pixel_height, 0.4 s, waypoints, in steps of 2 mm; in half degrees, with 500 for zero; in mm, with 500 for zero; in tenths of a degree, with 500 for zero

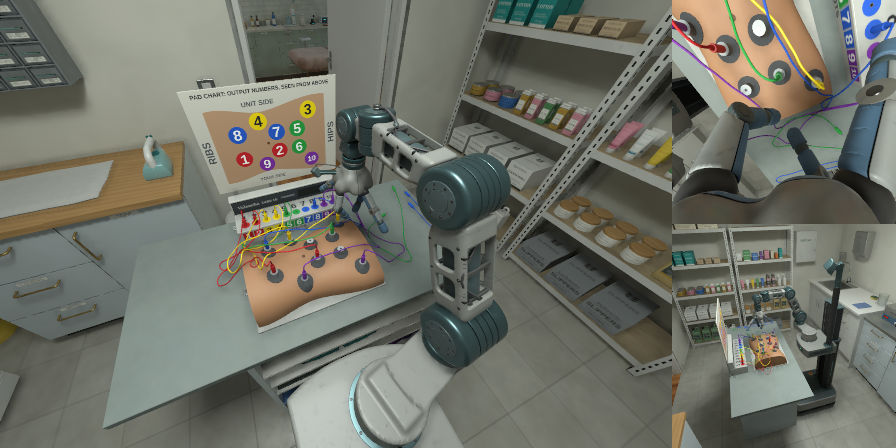R 44 490 540, 0 100 0, 72 0 69, 20, tips 0 -19 157, 124 0 138, 0 19 157, -124 0 138. Base. Camera 1567, 0 71 70, 100 0 0

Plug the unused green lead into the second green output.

R365200531500570500500i500500500m500501500r500500500 B500500500
